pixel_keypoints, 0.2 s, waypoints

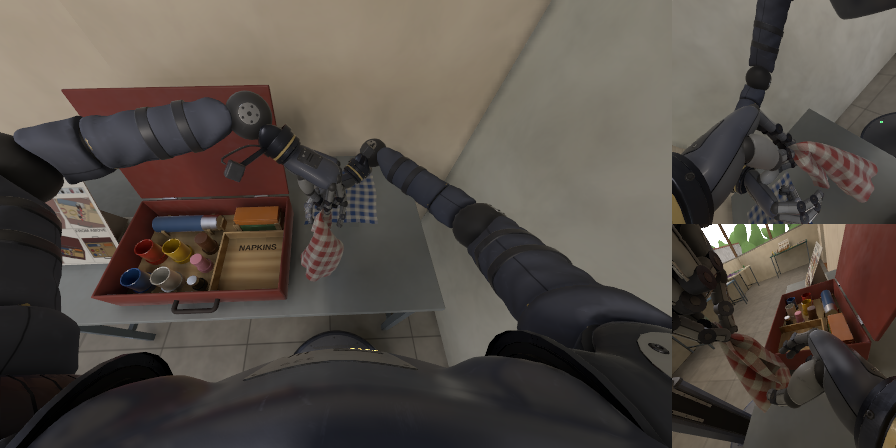R -28 -9 598, -12 99 2, -99 -12 8, 60, tips 15 9 125, 24 84 125, 6 84 126, -10 40 66, -21 39 59. L -18 -38 488, 16 57 81, -94 -17 31, 0, tips 15 -36 125, 25 -48 125, 6 -49 125, -10 -43 56, -22 -42 51. Base. Head -3 58. Camera 727, 0 -53 -85

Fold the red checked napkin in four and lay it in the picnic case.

R493432497501501497475496496t500500500i500500499m500500500r500500500l500500499 L477408501t505461481i494515492m499516490r500500500l500500500 B500500500 E500499
